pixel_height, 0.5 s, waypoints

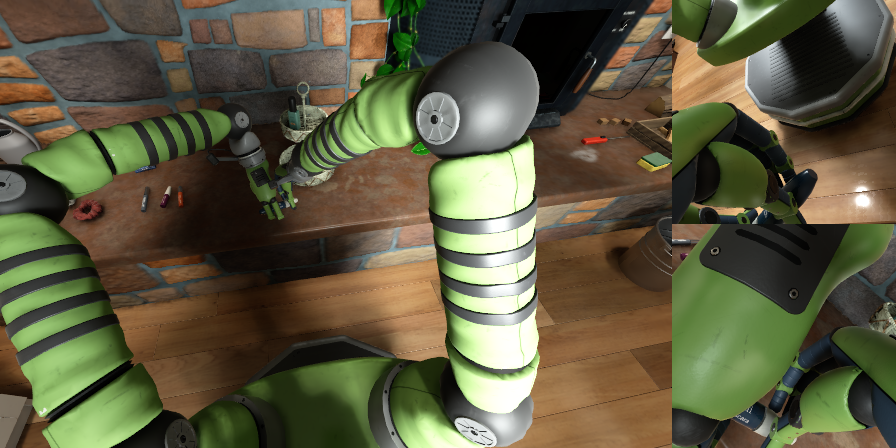R -133 597 551, -2 100 0, -55 -2 83, 23, tips 15 24 147, 23 63 143, 7 62 144. L -183 589 520, 2 97 26, -51 -21 84, 20, tips 15 -25 147, 24 -59 144, 6 -61 144. Camera 762, 0 79 61, 100 0 0

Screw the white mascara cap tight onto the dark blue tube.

R290201162534508528509t500493500i500502500m500502500 L270207171465491472485t502486499i498511496m499506497
